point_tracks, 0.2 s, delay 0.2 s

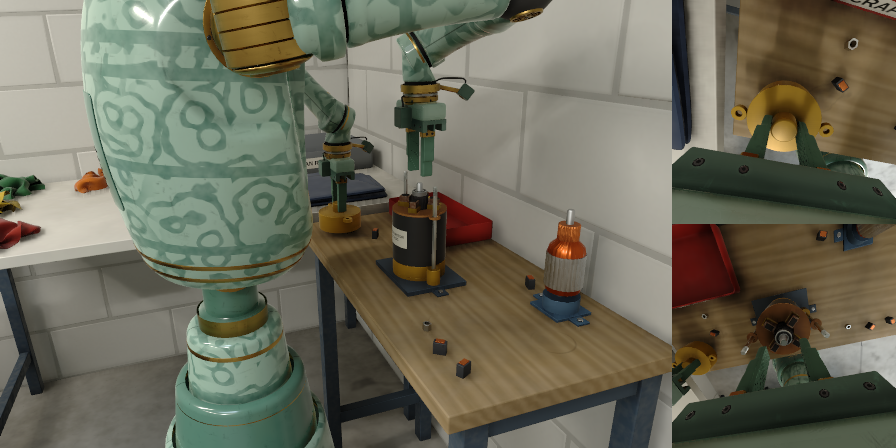R 157 -107 976, 5 94 33, 31 30 -90, 43. L 8 -48 1279, 3 94 34, 30 31 -90, 34. Base. Camera 1243, -4 -94 -34
0: (419.1, 100.5, 0.937)
1: (411.2, 162.5, 1.005)
2: (426.6, 169.2, 0.948)
10: (336.8, 155.2, 1.238)
11: (341.6, 206.4, 1.255)
12: (335.0, 200.3, 1.303)
base: (0.000, 0.000, 0.000)

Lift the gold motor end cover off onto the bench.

0: (419.3, 101.2, 0.937)
1: (411.5, 163.0, 1.005)
2: (426.9, 169.9, 0.948)
10: (336.5, 159.7, 1.242)
11: (339.3, 208.6, 1.274)
12: (336.8, 206.3, 1.292)
